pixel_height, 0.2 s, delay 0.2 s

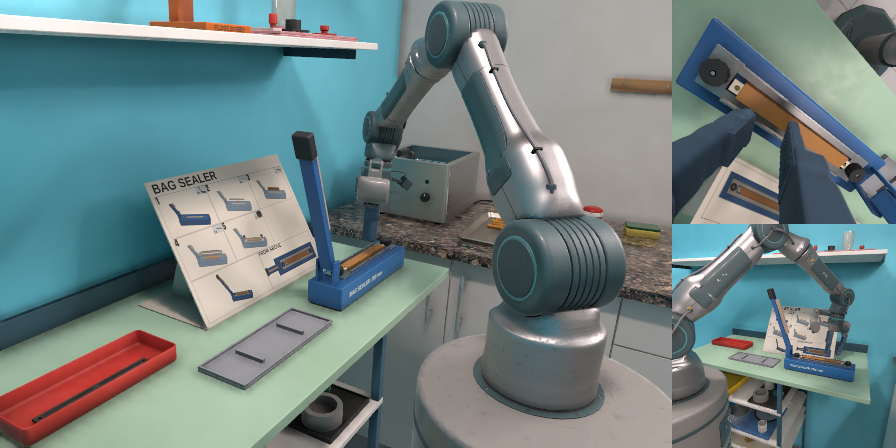R 93 405 1230, -7 99 -11, -13 -12 -98, 30. Base. Camera 514, 1 30 96, 100 -4 0

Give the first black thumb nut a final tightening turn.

R363239108500416502500 B500500500
